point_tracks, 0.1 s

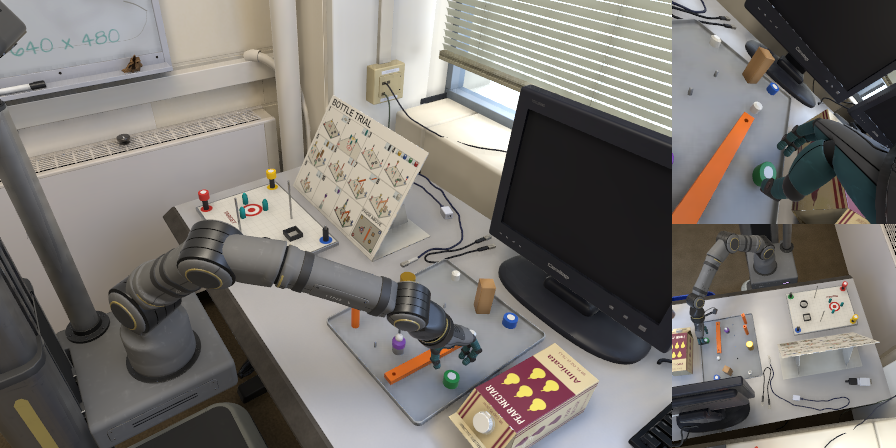R 214 254 906, 0 80 60, 96 -16 21, 41, tips 13 13 104, 20 66 105, 6 67 105. Base. Camera 1541, -1 -80 -60
0: (459.4, 315.3, 0.834)
1: (434.7, 363.3, 0.900)
2: (464.8, 356.1, 0.912)
3: (0.013, 0.013, 0.104)
4: (0.020, 0.066, 0.105)
5: (0.006, 0.067, 0.105)
base: (0.000, 0.000, 0.000)

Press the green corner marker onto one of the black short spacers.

0: (461.8, 324.6, 0.835)
1: (437.4, 372.0, 0.900)
2: (467.8, 364.8, 0.912)
3: (0.013, 0.012, 0.104)
